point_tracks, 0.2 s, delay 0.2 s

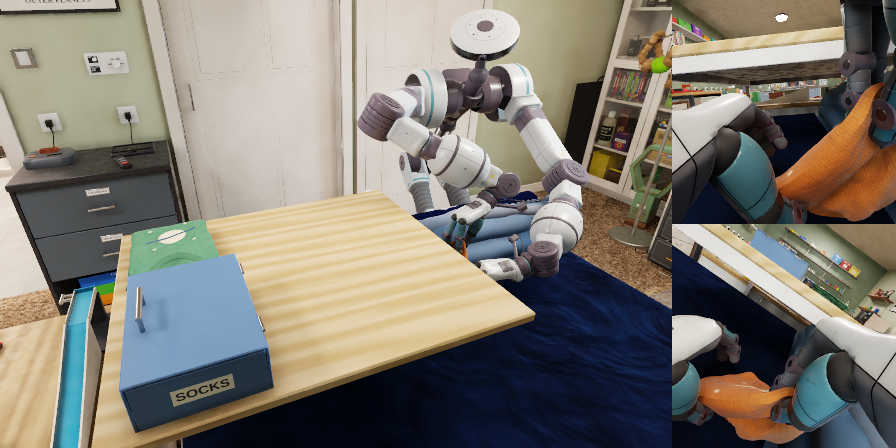R 373 76 1290, -30 91 28, -84 -11 -54, 3, tips 20 39 155, 33 59 154, 6 65 156. L 373 191 1237, -67 57 47, 66 18 72, 76, tips 21 -10 153, 30 -106 154, 6 -106 154. Base. Camera 1407, -2 -89 -46
0: (469.6, 212.0, 1.257)
1: (457.1, 247.6, 1.296)
2: (452.1, 247.0, 1.284)
3: (0.020, 0.039, 0.155)
4: (0.033, 0.059, 0.154)
5: (0.006, 0.065, 0.156)
10: (493.6, 265.7, 1.181)
11: (466.4, 287.8, 1.272)
12: (452.1, 285.6, 1.203)
13: (0.021, -0.010, 0.153)
14: (0.030, -0.106, 0.154)
15: (0.006, -0.106, 0.154)
base: (0.000, 0.000, 0.000)

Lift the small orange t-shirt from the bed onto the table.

0: (469.7, 212.0, 1.257)
1: (456.8, 247.6, 1.295)
2: (452.5, 247.1, 1.285)
3: (0.024, 0.077, 0.141)
4: (0.028, 0.044, 0.146)
5: (0.007, 0.053, 0.150)
10: (499.6, 264.6, 1.174)
11: (471.8, 286.9, 1.265)
12: (457.8, 284.6, 1.196)
base: (0.000, 0.000, 0.001)
